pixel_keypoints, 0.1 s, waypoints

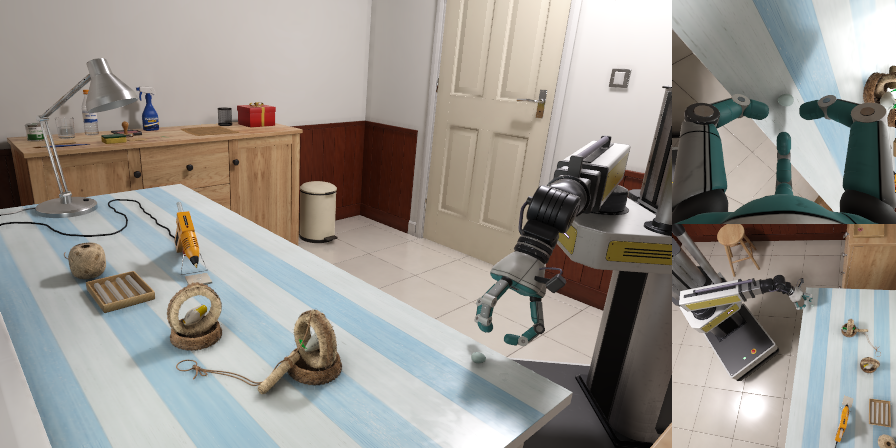R 267 190 856, -47 88 -9, -86 -43 26, 38, tips 0 -27 133, 23 13 132, -23 13 132. Camera 498, 4 -94 -33

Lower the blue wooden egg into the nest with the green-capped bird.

R676582487666690498630664502t500500500i501500500m500500500
